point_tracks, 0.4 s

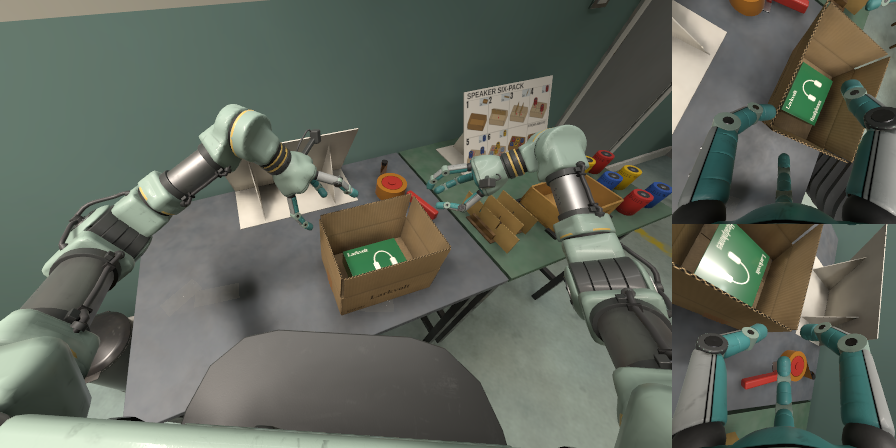R 256 -78 662, -75 31 58, -17 -94 29, 44, tips 0 -30 147, 26 15 146, -26 15 146. L -26 -59 619, 54 39 74, 83 -12 -54, 96, tips 0 76 146, 17 -10 147, -63 -37 147. Base. Head 3 50. Camera 686, 0 -64 -77
0: (489.1, 171.9, 0.593)
1: (440.4, 203.9, 0.653)
2: (433.3, 180.6, 0.672)
3: (0.000, -0.030, 0.147)
4: (0.026, 0.015, 0.146)
5: (-0.026, 0.015, 0.146)
10: (289.7, 170.1, 0.530)
11: (345.1, 193.3, 0.587)
12: (304.9, 201.9, 0.650)
13: (0.000, 0.076, 0.146)
14: (0.017, -0.010, 0.147)
15: (-0.063, -0.037, 0.147)
base: (0.000, 0.000, 0.000)
head: (0.054, 0.872)

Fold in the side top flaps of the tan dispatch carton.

0: (463.5, 190.7, 0.618)
1: (418.9, 219.8, 0.678)
2: (412.6, 197.0, 0.697)
3: (0.000, -0.030, 0.146)
5: (-0.026, 0.015, 0.147)
10: (316.7, 180.6, 0.576)
11: (364.1, 203.0, 0.636)
12: (324.2, 209.2, 0.696)
13: (0.000, 0.075, 0.146)
